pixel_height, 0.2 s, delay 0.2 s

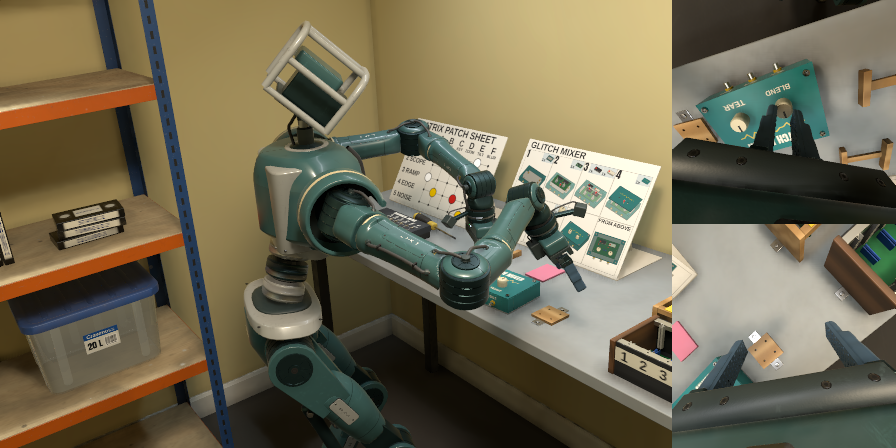R 442 689 1337, 47 88 4, 7 1 -100, 100. L 292 748 1542, 0 100 0, -8 0 100, 19. Base. Camera 828, -3 37 93, 100 9 0

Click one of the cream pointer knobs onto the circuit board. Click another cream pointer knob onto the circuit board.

R568273139 L472250106493411492500 B500500500
